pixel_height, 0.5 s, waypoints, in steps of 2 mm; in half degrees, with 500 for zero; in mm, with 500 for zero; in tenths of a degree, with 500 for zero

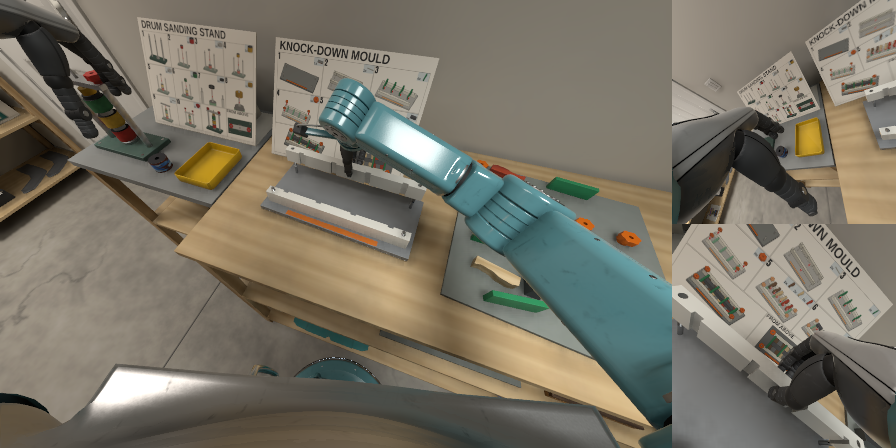R 39 377 430, -2 100 1, 39 0 92, 17, tips 15 30 124, 21 62 125, 3 63 125. L -337 171 328, 0 100 0, 18 0 -98, 96, tips 15 12 123, 21 -106 124, 4 -106 125. Base. Camera 1292, 0 82 57, 100 0 0

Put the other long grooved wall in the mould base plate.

R351169454500500500485t501513496i500491497m500495498 L104105561 B500500500
